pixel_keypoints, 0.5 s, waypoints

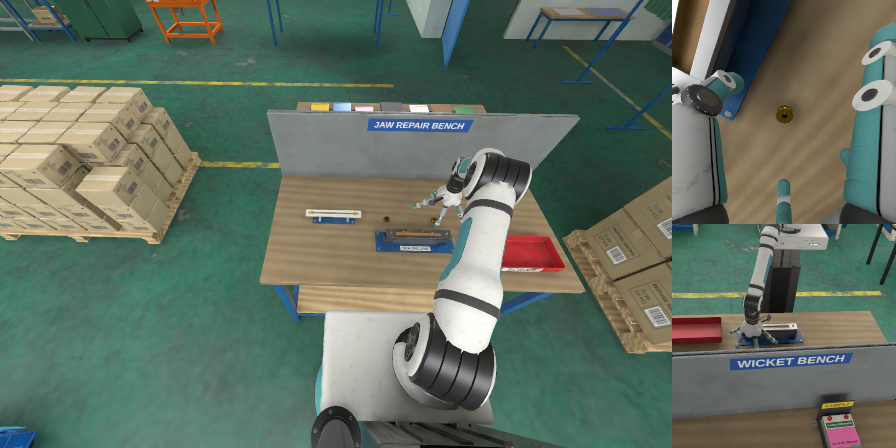R 461 -57 1078, 0 56 83, 41 -75 51, 144, tips 0 -77 147, 112 -37 130, 48 66 147, -48 66 147, -110 -35 132. Base. Camera 944, 0 -56 -83

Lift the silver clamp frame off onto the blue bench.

R609450410597498421599461416t500511500i501500499m488483500r512483500l497499497 B500500500
